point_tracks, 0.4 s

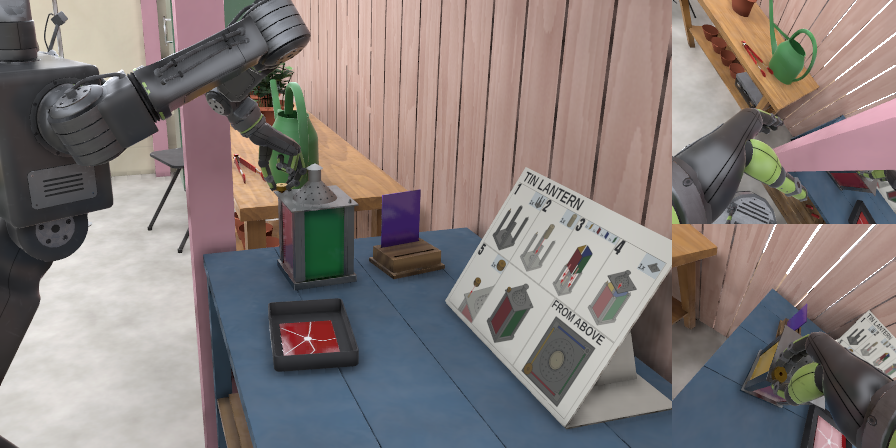R -114 -84 1506, 1 94 35, 96 -10 25, 17, tips 17 30 124, 24 63 125, 6 61 125, -10 43 56, -22 42 51. L -508 -285 1649, 78 58 -24, -26 -4 -96, 96, tips 15 12 123, 21 -106 124, 4 -106 125, -13 -107 122, -28 -104 102. Base. Camera 1427, 0 -94 -34
0: (278.5, 126.7, 1.464)
1: (271.7, 183.8, 1.501)
2: (289.1, 182.3, 1.511)
3: (0.017, 0.030, 0.124)
4: (0.024, 0.063, 0.125)
5: (0.006, 0.061, 0.125)
6: (-0.010, 0.043, 0.056)
7: (-0.022, 0.042, 0.051)
10: (77.1, 71.1, 1.677)
11: (99.0, 93.3, 1.593)
12: (127.2, 103.7, 1.705)
13: (0.015, 0.012, 0.123)
14: (0.021, -0.106, 0.124)
15: (0.004, -0.106, 0.125)
16: (-0.013, -0.107, 0.122)
17: (-0.028, -0.104, 0.102)
base: (0.000, 0.000, 0.000)

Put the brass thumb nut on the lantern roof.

0: (278.8, 126.9, 1.463)
1: (275.6, 183.7, 1.502)
2: (286.0, 182.9, 1.507)
3: (0.016, 0.041, 0.121)
4: (0.023, 0.058, 0.124)
5: (0.006, 0.055, 0.122)
7: (-0.021, 0.041, 0.052)
10: (77.4, 70.8, 1.676)
11: (99.3, 93.1, 1.592)
12: (127.6, 103.5, 1.703)
